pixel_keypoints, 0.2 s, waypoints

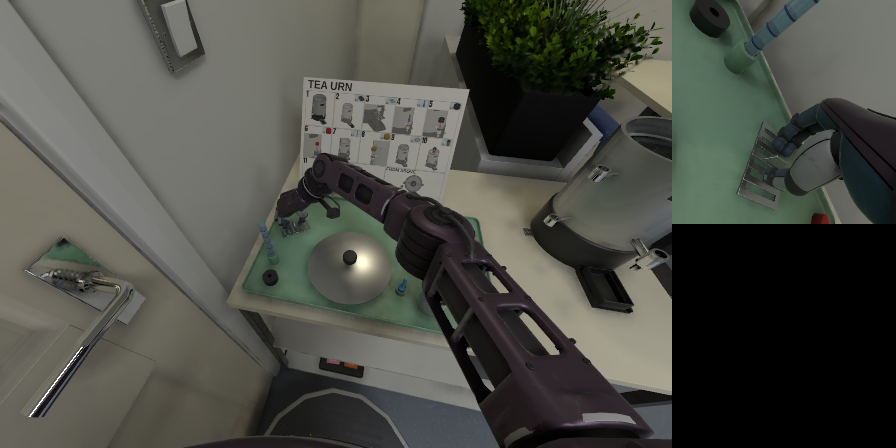R -111 -3 661, -5 48 88, -98 15 -13, 20, tips 13 23 105, 20 56 105, 5 55 105, -8 34 55, -18 33 50. Base. Head 11 50. Camera 526, 0 -65 -76

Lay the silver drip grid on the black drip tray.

R451458500462495499451499501t500505500i500496500m500495500r500500499l500500500
